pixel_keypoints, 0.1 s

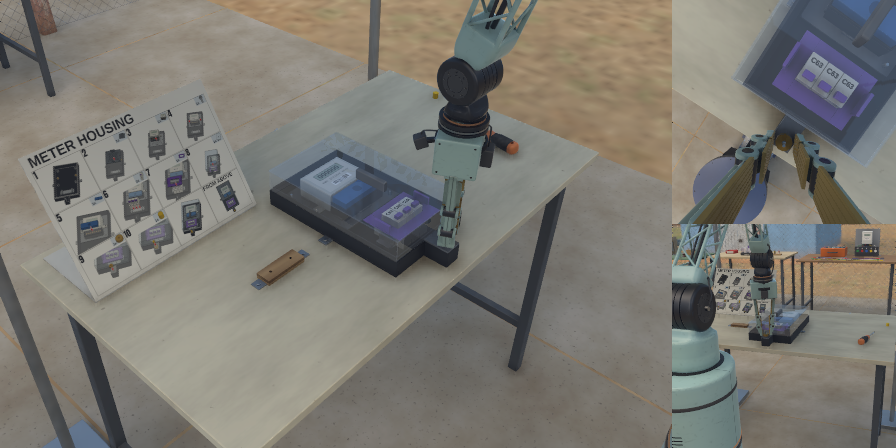R 225 12 1410, -1 78 62, 29 -60 75, 33. Camera 966, 0 -78 -62

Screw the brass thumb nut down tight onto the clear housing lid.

R618433500614520497608493502
